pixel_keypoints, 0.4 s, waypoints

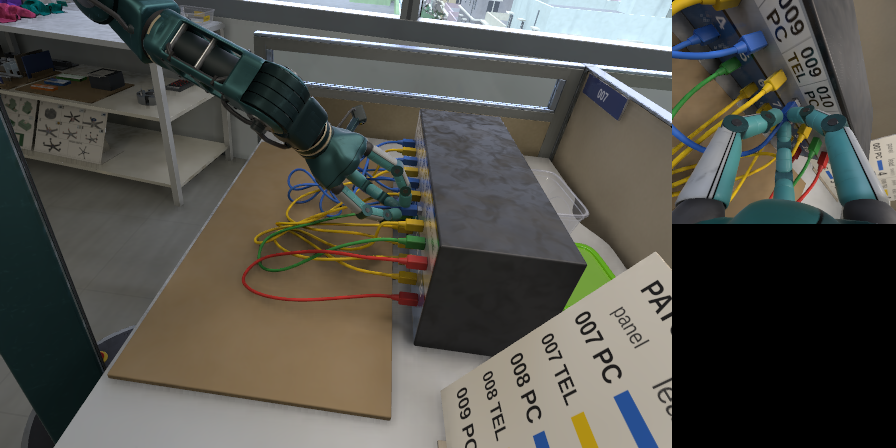R 89 -28 629, 77 58 28, 22 18 -96, 7, tips 0 -11 152, 12 7 152, -9 5 153. Base. Camera 442, 7 -82 -57

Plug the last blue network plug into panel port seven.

R498397499557470494561473505t500515492i481490488m518489488 B500500500
